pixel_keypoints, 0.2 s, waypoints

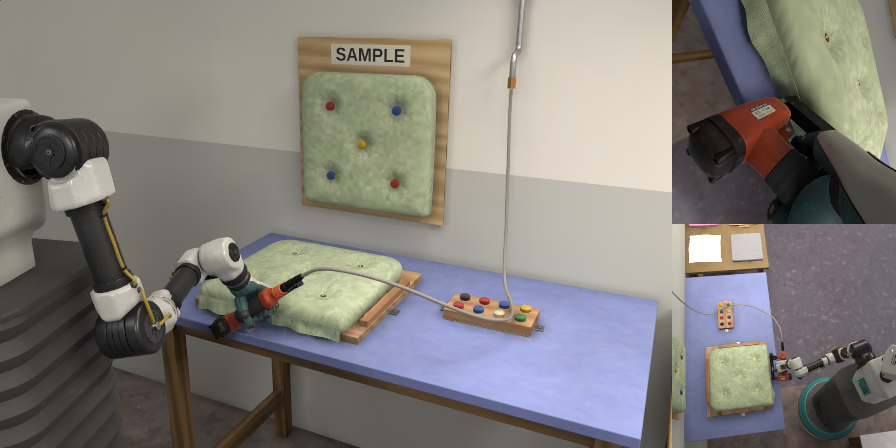R -179 250 1528, 34 94 1, 20 -8 98, 29, tips 24 41 90, 14 122 115, 6 47 83, -11 44 77, -25 44 59. Base. Camera 749, -1 -95 -32

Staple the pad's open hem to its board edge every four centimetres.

R410575507425648515428645498t497504492i503436508m501497491r501496488l502496500 B500500500
